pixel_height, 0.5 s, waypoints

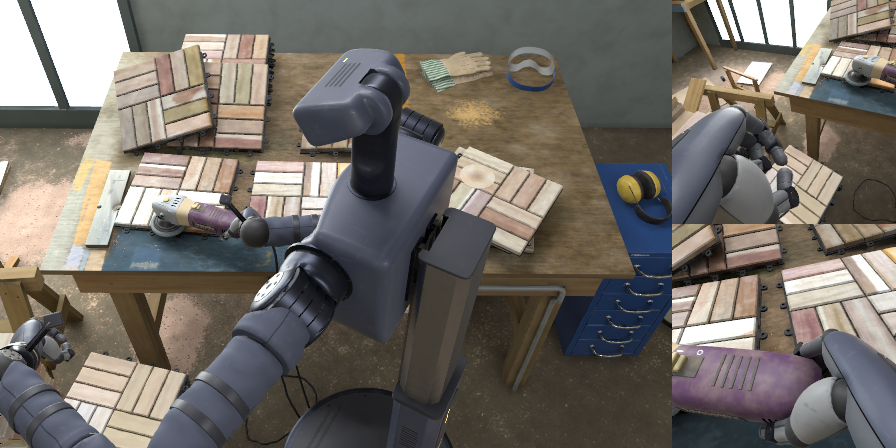R -271 1309 1137, -65 74 20, 43 13 89, 36, tips 13 12 127, 20 71 125, 4 56 125, -12 58 122, -28 60 109. L -489 1057 632, 35 88 31, 66 0 -75, 0, tips 18 -37 106, 19 -56 108, 6 -44 74, -10 -40 66, -21 -39 60. Base. Camera 1380, 0 75 66, 100 -1 0

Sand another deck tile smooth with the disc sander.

R264236074501501502485t505522499i500483496m500491496l500500500 L067345323500500500500t500499500i500500500m500500500r500501500l500500500 B500500500
